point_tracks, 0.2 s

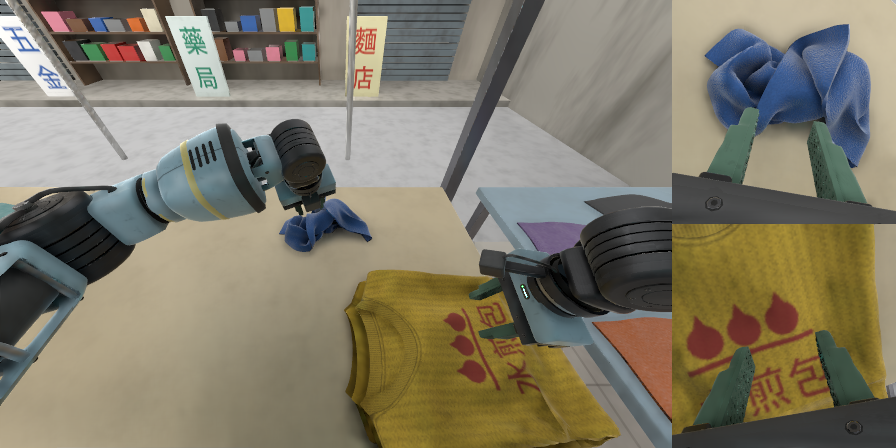R 242 146 371, -16 55 82, 7 -82 57, 49. L -61 -42 543, -2 32 95, 93 -34 13, 40. Base. Head 0 45. Camera 1290, 0 -71 -71
0: (551.7, 289.5, 0.273)
1: (489.7, 336.1, 0.352)
2: (476.8, 291.5, 0.391)
10: (303.5, 180.3, 0.429)
11: (321.1, 201.4, 0.547)
12: (297.2, 209.6, 0.539)
base: (0.000, 0.000, 0.000)
head: (0.000, 0.785)

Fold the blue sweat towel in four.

0: (551.5, 289.5, 0.273)
1: (489.6, 336.1, 0.352)
2: (476.8, 291.6, 0.391)
10: (307.9, 175.8, 0.451)
11: (324.6, 196.0, 0.569)
12: (300.8, 201.0, 0.564)
head: (0.000, 0.786)
